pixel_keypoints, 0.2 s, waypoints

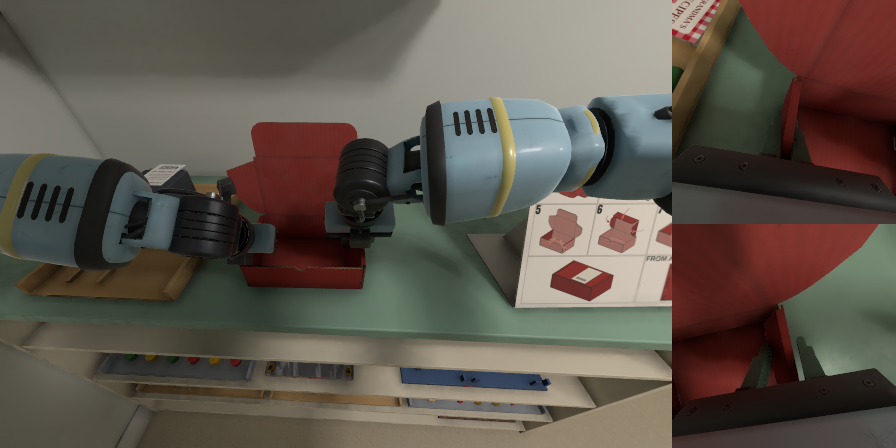R 43 37 476, 4 46 89, 100 -1 -4, 35. L -162 42 495, 1 17 98, 100 2 -1, 9. Base. Camera 381, 0 -76 -65

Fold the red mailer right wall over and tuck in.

R526510512514527529531527530 L401526513429532511421531511 B500500500
